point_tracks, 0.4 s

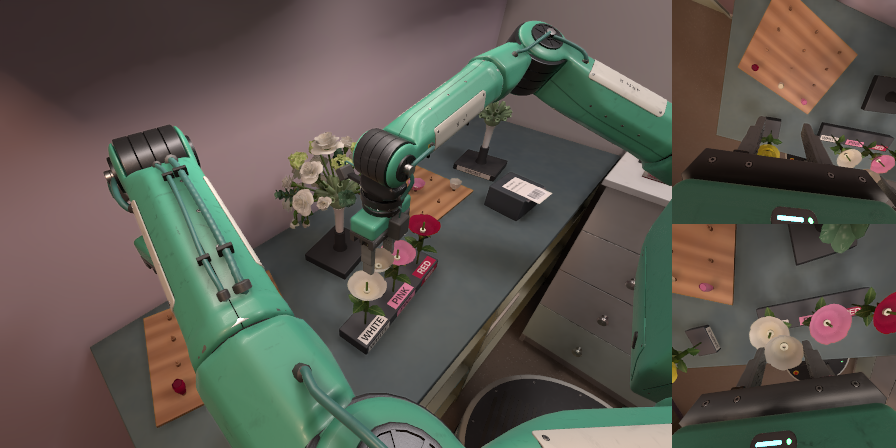R 79 61 643, 4 75 66, 64 -52 56, 52. L -193 89 524, 3 75 66, 61 -54 58, 53. Base. Camera 687, -3 -76 -65
0: (380.8, 204.9, 0.565)
1: (366.1, 267.8, 0.623)
2: (388.6, 245.2, 0.664)
10: (180.8, 222.3, 0.444)
11: (225.7, 267.4, 0.545)
12: (185.7, 298.3, 0.503)
base: (0.000, 0.000, 0.000)

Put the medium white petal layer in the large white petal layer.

0: (368.1, 218.3, 0.563)
1: (354.9, 279.4, 0.623)
2: (376.7, 257.2, 0.662)
10: (181.2, 221.9, 0.445)
11: (226.0, 267.1, 0.545)
12: (186.0, 297.9, 0.503)
